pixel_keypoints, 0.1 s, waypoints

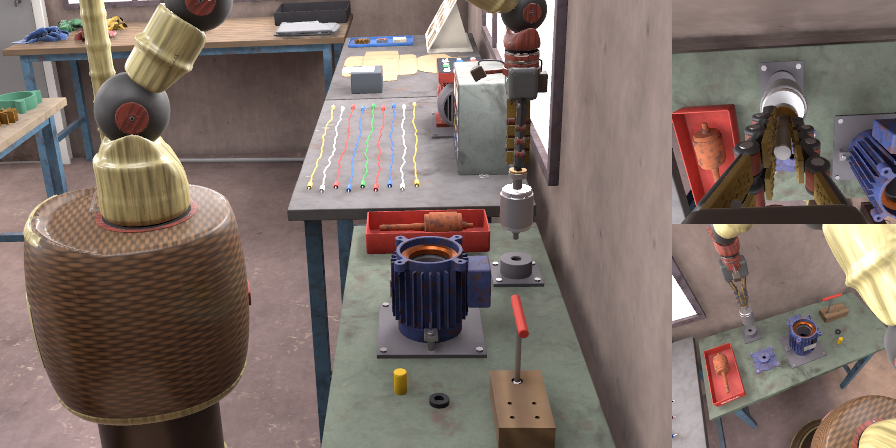R 352 -131 1644, 5 92 39, -9 39 -92, 13. Base. Camera 796, -5 -92 -39

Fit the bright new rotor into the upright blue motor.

R679288481677377478678383485 B501500500
